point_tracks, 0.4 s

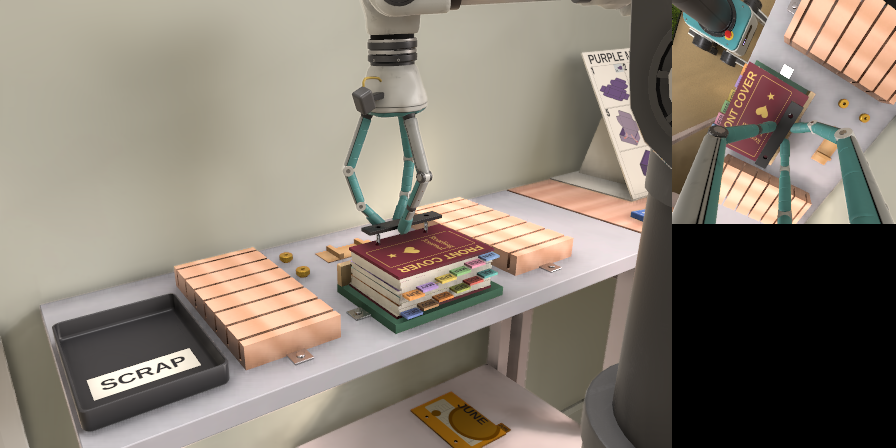R 77 -4 777, 4 94 34, -52 -27 81, 22, tips 0 -19 199, 13 10 199, -14 10 199. Base. Camera 1144, -2 -94 -35
0: (392.0, 130.5, 0.737)
1: (402.4, 224.5, 0.760)
2: (383.4, 216.1, 0.794)
3: (0.000, -0.019, 0.199)
4: (0.013, 0.010, 0.199)
5: (-0.014, 0.010, 0.199)
base: (0.000, 0.000, 0.000)

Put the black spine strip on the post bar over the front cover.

0: (391.3, 141.2, 0.742)
1: (398.8, 232.7, 0.770)
2: (386.6, 227.2, 0.792)
3: (0.000, -0.013, 0.198)
4: (0.010, 0.005, 0.198)
5: (-0.011, 0.006, 0.198)
